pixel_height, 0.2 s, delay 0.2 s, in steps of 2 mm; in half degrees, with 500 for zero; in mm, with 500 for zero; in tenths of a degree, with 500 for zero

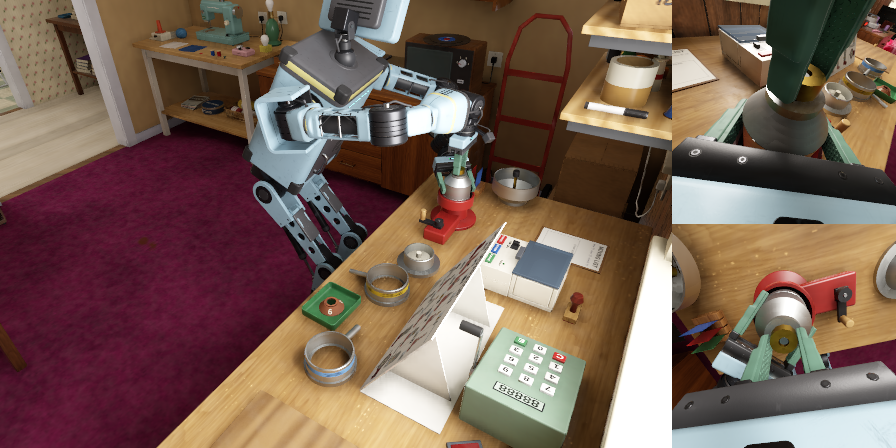R 364 737 1320, -1 100 0, -58 0 -82, 33. L 365 805 1311, 8 33 -94, -100 -1 -9, 85. Base. Camera 1687, -2 58 81, 100 3 0

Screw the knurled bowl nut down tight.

R459167475499600500487 L457188438501500500485 B500500500
